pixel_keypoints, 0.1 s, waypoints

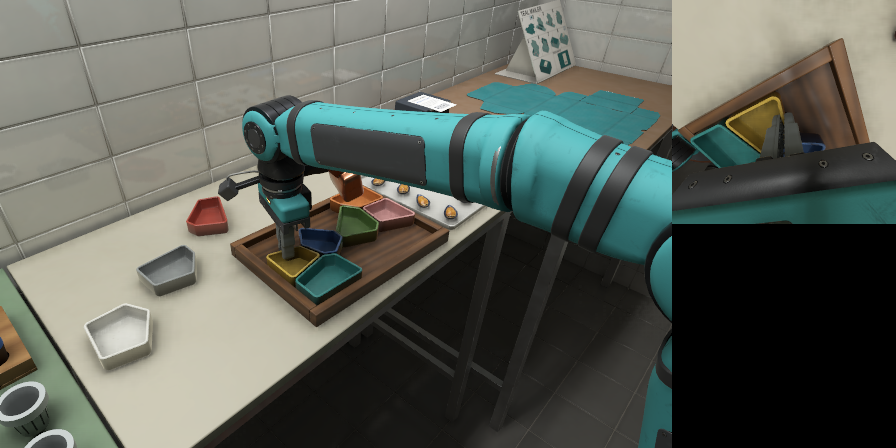R -87 44 815, 0 82 57, -46 -50 73, 4. Camera 539, 0 -82 -57

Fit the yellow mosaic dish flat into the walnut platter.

R446448500454546492445527507
